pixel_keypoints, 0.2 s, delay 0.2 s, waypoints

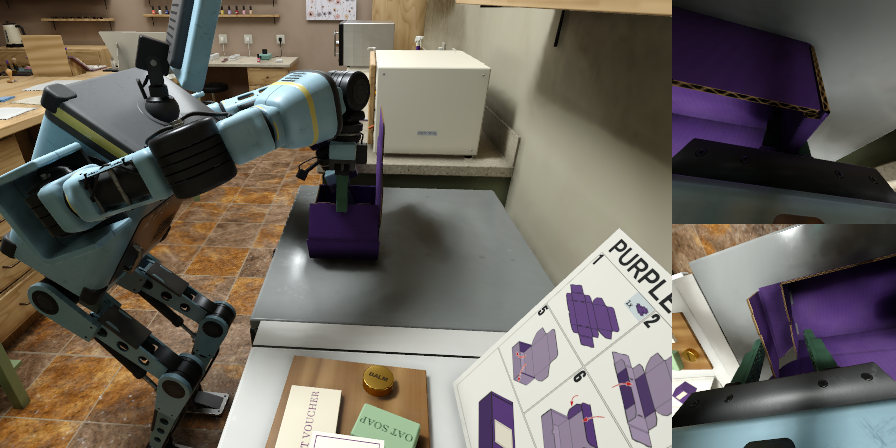R 13 -47 827, -1 94 35, 6 -35 93, 54. L 43 -48 1078, 39 82 43, 7 -49 87, 9. Base. Camera 491, 0 -88 -48

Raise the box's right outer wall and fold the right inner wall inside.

R507361439505466455506445456 L499417505516474504515480510 B500500500
